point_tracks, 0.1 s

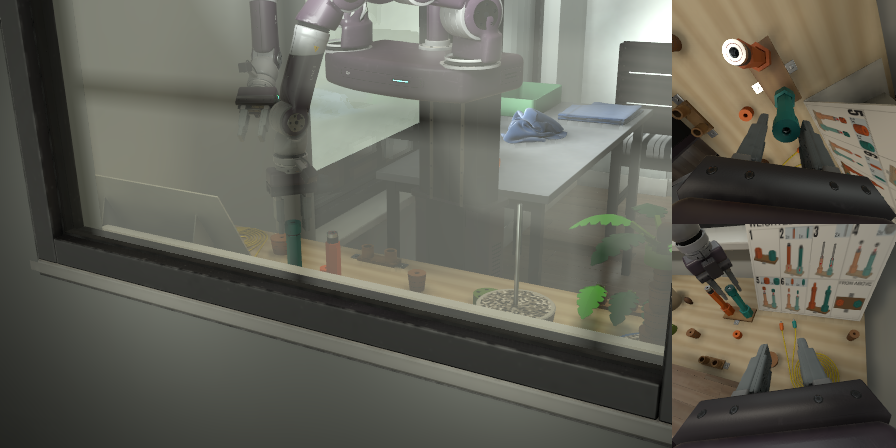R -198 -209 2045, -12 88 -45, -98 -3 20, 38. L -88 2 1796, 2 94 35, -96 12 -26, 44. Base. Camera 766, -3 -94 -34
0: (258.7, 91.9, 2.099)
1: (262.4, 133.8, 2.039)
2: (238.7, 133.5, 2.051)
10: (290.0, 168.2, 1.754)
11: (277.0, 226.0, 1.787)
12: (307.1, 222.3, 1.804)
base: (0.000, 0.000, 0.000)

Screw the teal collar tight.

0: (258.8, 91.9, 2.099)
1: (262.4, 133.8, 2.039)
2: (238.7, 133.5, 2.051)
10: (290.0, 168.6, 1.754)
11: (280.1, 228.5, 1.775)
12: (303.6, 220.6, 1.816)
